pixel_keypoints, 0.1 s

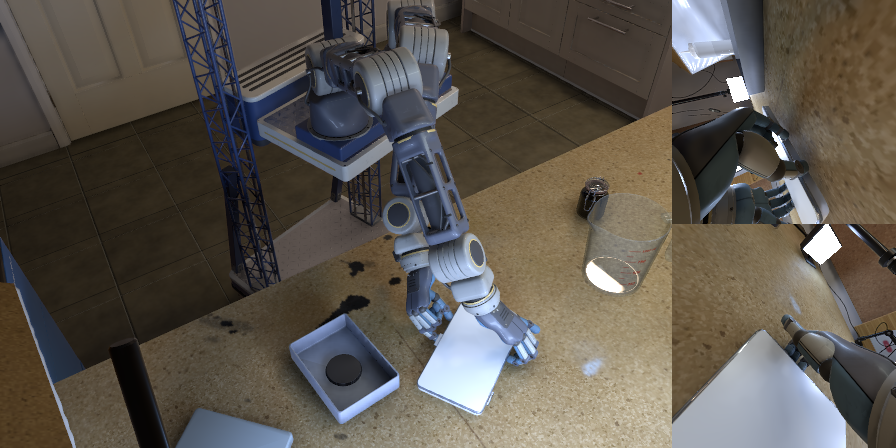R 301 223 1068, 4 72 70, 83 37 -42, 0, tips 54 80 67, 19 67 88, 4 70 93, -11 61 88. L 197 191 1100, 67 71 19, 52 -64 57, 25, tips 13 -13 105, 12 -64 106, 6 -37 62, -8 -34 56. Camera 909, -8 -74 -67

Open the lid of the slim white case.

R675622499659679499669686499t500500500i500500500m500501500r500500499 L563584501609641497601662502t500488499i501510498m500500499r500500499
